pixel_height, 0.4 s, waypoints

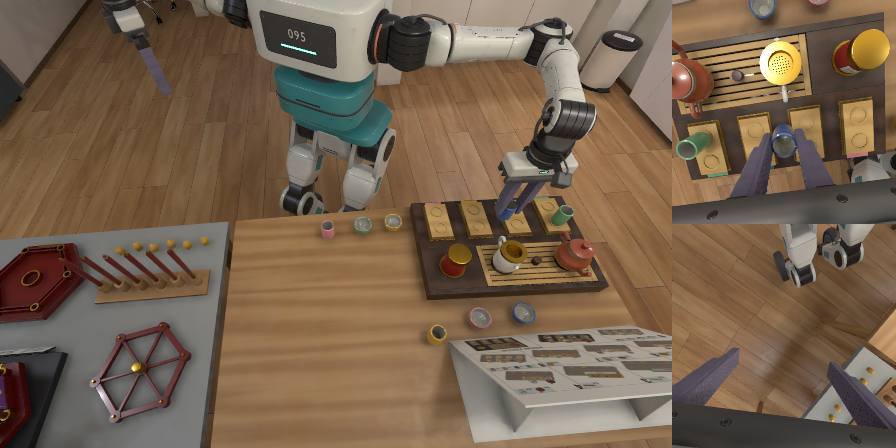R -475 483 790, 0 100 0, 52 0 -86, 128. L 392 650 468, 0 100 0, -100 0 -4, 32. Base. Camera 783, -3 83 55, 100 3 0

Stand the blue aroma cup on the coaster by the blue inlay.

R157075300500500500500 L525210109500499499468 B500500500
